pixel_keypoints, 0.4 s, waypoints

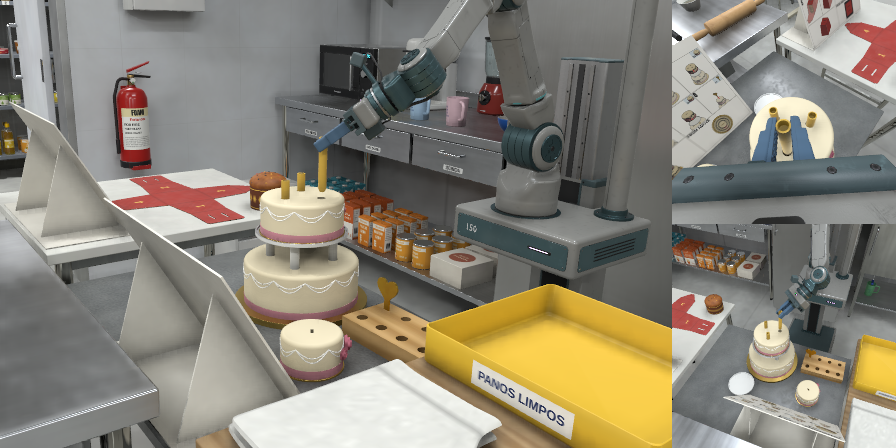R -25 -152 1272, -80 53 30, 16 -29 94, 15. Base. Camera 557, 2 -96 -29

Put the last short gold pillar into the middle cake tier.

R534351508482406513485403502 B500500500
